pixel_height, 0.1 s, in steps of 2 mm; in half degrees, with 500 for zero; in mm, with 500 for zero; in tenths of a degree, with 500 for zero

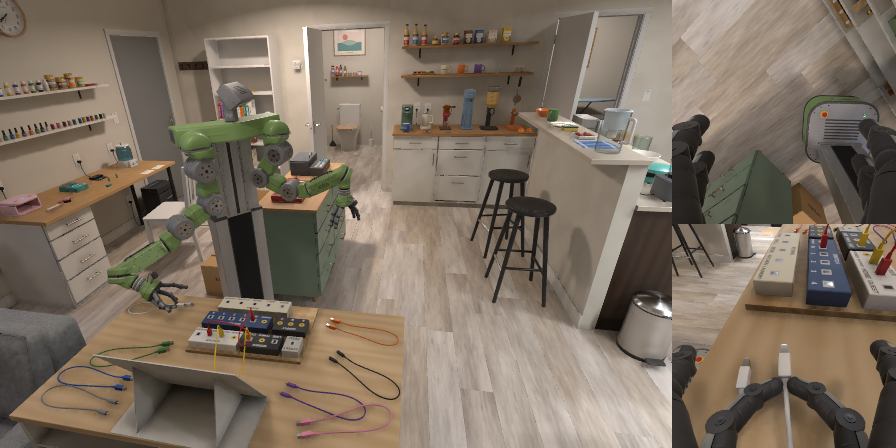R -704 933 1267, 85 52 -5, -4 -2 -100, 126, tips 18 -83 142, 18 82 143, -18 9 145, -18 -8 145. L 19 793 1713, 0 100 0, -79 0 -61, 126, tips 18 74 147, 18 -74 147, -18 -74 147, -18 74 147. Base. Camera 1775, -2 43 90, 100 4 0

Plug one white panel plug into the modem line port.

R168294446491495512500t500500500i500500500m500486493r500514493 L344220491500500500500 B500500500
